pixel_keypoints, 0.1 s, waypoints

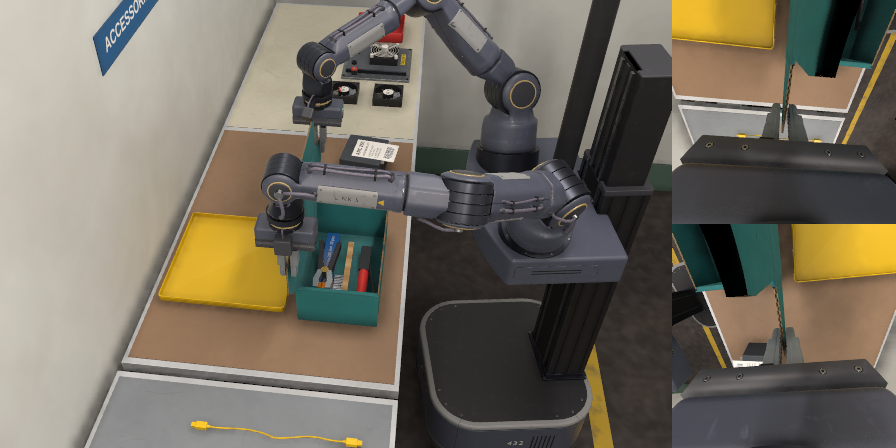R -40 -184 1666, 0 74 67, -99 -8 10, 6. L -91 86 1368, 0 74 67, 99 8 -9, 10. Base. Camera 1199, 0 -74 -67

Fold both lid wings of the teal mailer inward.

R481318500486383500479382500 L449496500459566500447564500 B500500500
